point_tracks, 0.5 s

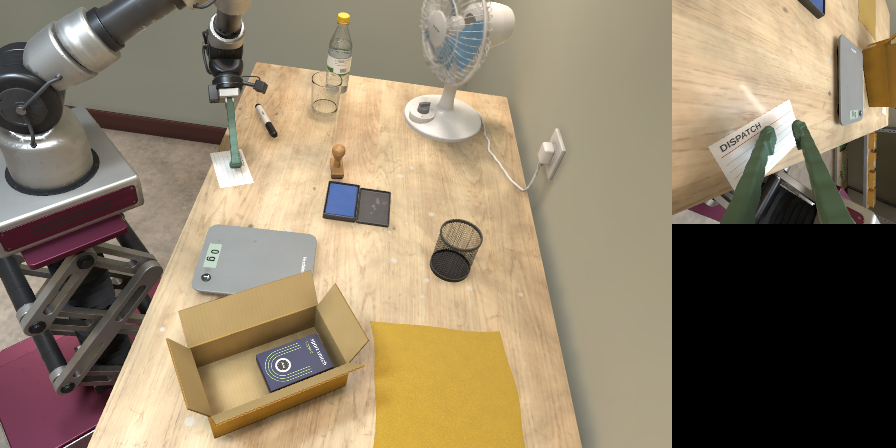R -229 -145 1220, 9 100 3, 20 1 -98, 23. Camera 814, 9 -70 -71
0: (229.3, 106.5, 1.216)
1: (234.2, 160.2, 1.241)
2: (234.5, 158.3, 1.199)

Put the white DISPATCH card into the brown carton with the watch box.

0: (205.3, 105.6, 1.215)
1: (218.3, 158.3, 1.245)
2: (221.7, 155.8, 1.205)
